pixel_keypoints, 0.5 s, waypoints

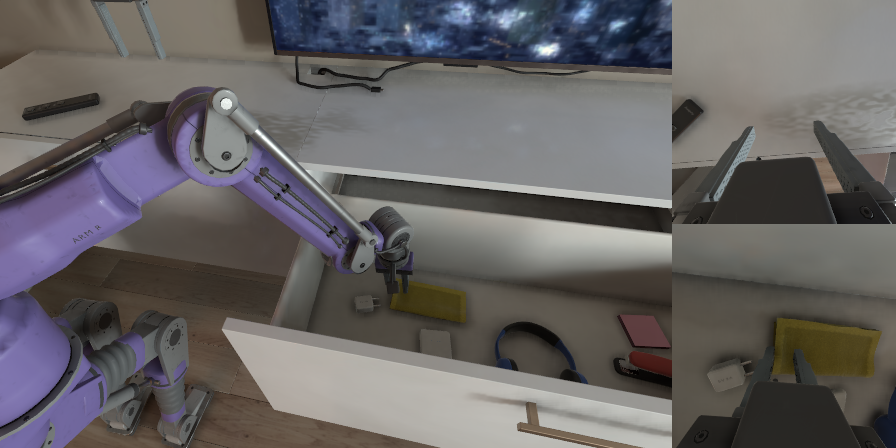R 153 158 869, 20 62 76, 96 4 -28, 26. L -417 -369 752, 4 66 75, 98 13 -17, 80. Camera 1208, -4 -66 -75

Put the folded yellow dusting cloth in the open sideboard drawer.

R561523362555567381580570374 L277147500
